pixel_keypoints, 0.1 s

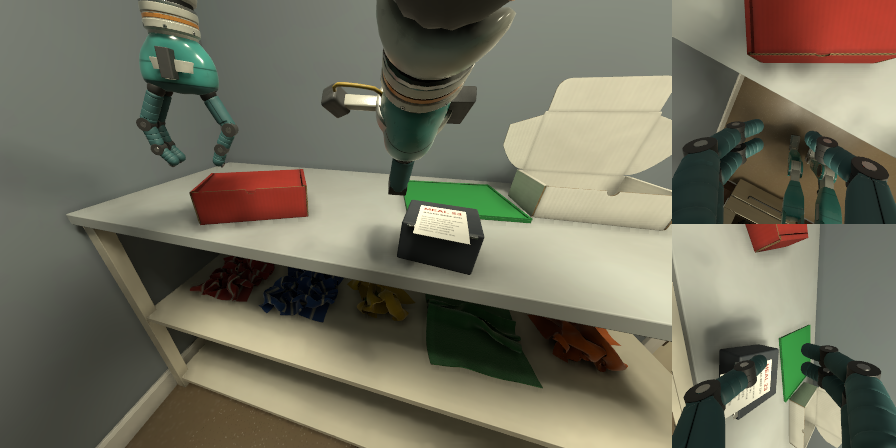R 86 -90 315, 15 13 98, 12 -99 11, 37, tips 0 -27 145, 12 27 147, -12 26 147. L -221 -109 355, -11 87 49, 98 2 18, 45, tips 0 32 145, 12 -30 146, -12 -30 146. Base. Head 0 28. Camera 1065, 0 -88 -47

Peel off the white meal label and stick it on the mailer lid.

R575321511557433506561375507t500500500i500500500m500500500 L345262507383400506339395506t500500500i500500500m500500500 B454494470 E500500
